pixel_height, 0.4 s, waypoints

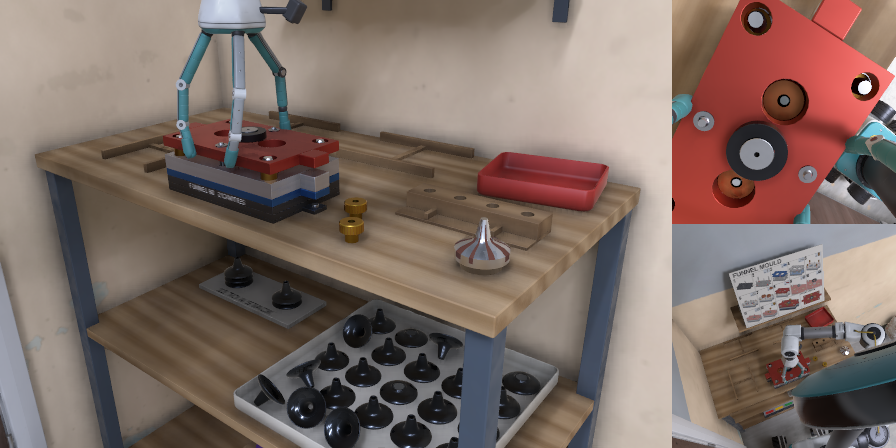R -136 236 826, -3 100 -4, -64 -5 -77, 125, tips 0 -91 198, 34 44 203, -41 44 205. Base. Camera 311, -1 39 92, 100 2 0

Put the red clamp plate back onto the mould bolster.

R236149067501500499485t500551505i480464496m518471500 B500500500
